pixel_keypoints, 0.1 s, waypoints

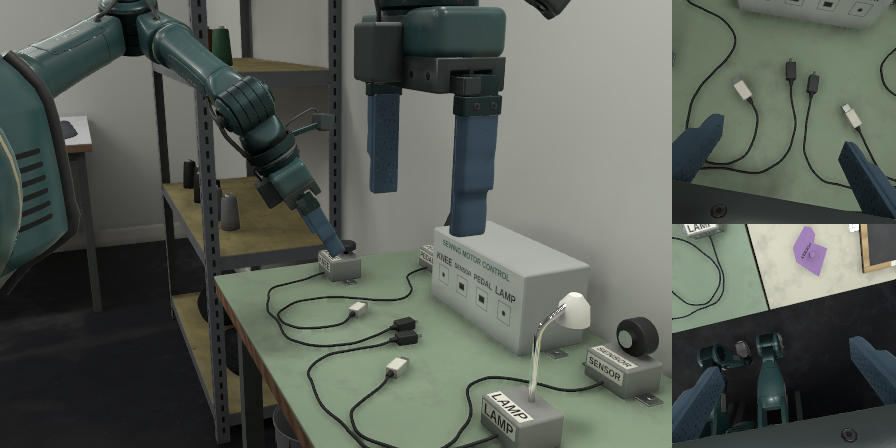R 59 -21 445, 0 96 28, 36 26 -90, 110. L -17 15 906, 48 80 37, 27 27 -92, 101. Base. Camera 430, 0 -96 -28

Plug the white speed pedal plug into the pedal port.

R590182500 L454422509504534548483513492 B500500500
